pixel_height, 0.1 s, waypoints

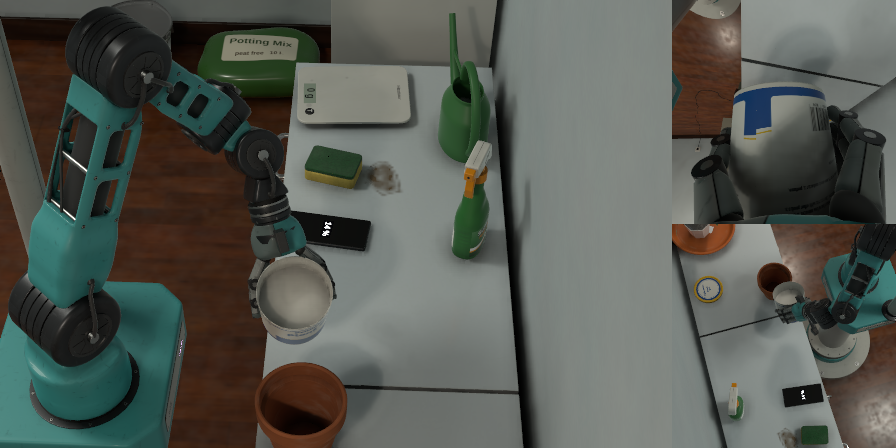R -64 1284 1059, 24 83 -51, 95 -9 31, 94, tips 0 -58 122, 19 48 123, 0 50 123, -19 53 124. Camera 1449, 0 73 69, 100 0 0

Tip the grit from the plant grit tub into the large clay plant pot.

R292296167500499501486t500533502i500482501m500478500r500485502
